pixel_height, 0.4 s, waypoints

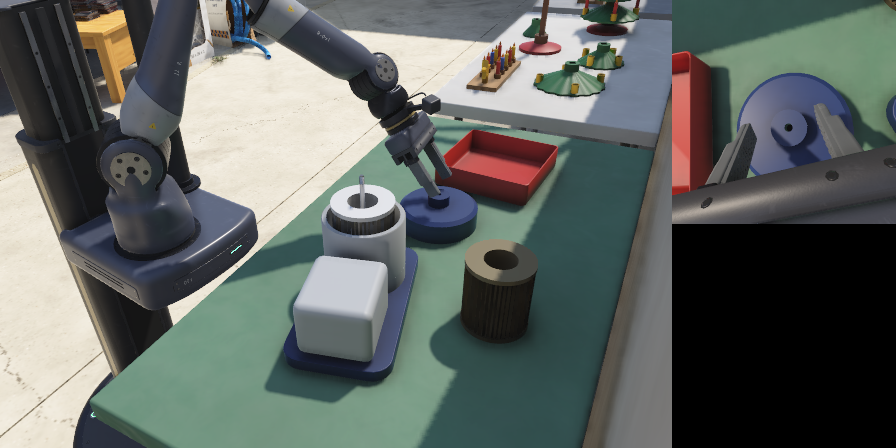R 159 514 912, 51 83 -24, -44 1 -90, 62. Camera 605, -3 55 84, 100 6 0

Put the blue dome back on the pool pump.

R438193063500500499491
